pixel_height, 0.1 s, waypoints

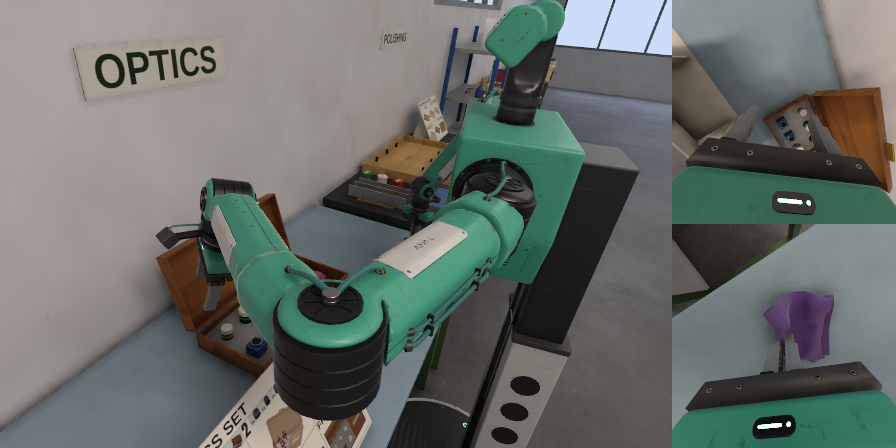R 355 791 1365, 0 100 0, 71 0 -70, 5. L -220 497 623, -29 95 10, -41 -22 88, 74. Base. Camera 829, 3 48 88, 100 -6 0

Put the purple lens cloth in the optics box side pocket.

R410234040501474500501 L205286332500499499500 B500500500
